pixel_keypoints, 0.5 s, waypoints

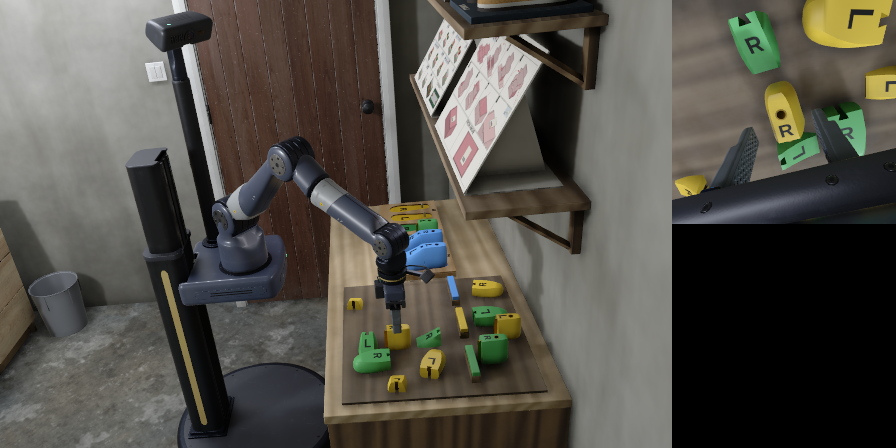R 148 237 1522, 10 88 46, 0 46 -89, 57. Base. Camera 1005, -10 -89 -45

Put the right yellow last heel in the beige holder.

R557607516559653515561681516 B500500500
